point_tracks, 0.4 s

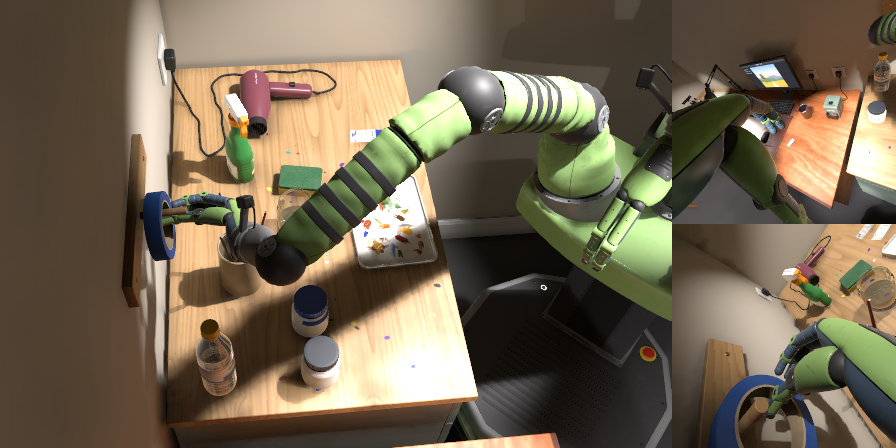R -276 -14 1256, -97 -3 25, 24 -43 87, 37, tips 15 15 147, 23 66 144, 6 67 144. L 386 4 1027, -4 58 81, 63 -62 48, 118, tips 15 27 141, 23 -110 144, 6 -110 144. Camera 1329, 4 -59 -81
0: (237.8, 216.8, 1.226)
1: (163.5, 221.8, 1.231)
2: (178.0, 207.5, 1.281)
3: (0.015, 0.015, 0.147)
4: (0.023, 0.066, 0.144)
5: (0.006, 0.067, 0.144)
10: (649.5, 169.7, 0.929)
11: (638.0, 195.7, 1.059)
12: (593.0, 258.1, 0.994)
13: (0.015, 0.027, 0.141)
14: (0.023, -0.110, 0.144)
15: (0.006, -0.110, 0.144)

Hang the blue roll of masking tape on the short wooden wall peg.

0: (283.0, 210.8, 1.224)
1: (208.4, 215.7, 1.229)
2: (221.2, 201.7, 1.278)
3: (0.015, 0.014, 0.147)
10: (649.6, 169.6, 0.929)
11: (638.0, 195.6, 1.060)
12: (593.1, 258.0, 0.994)
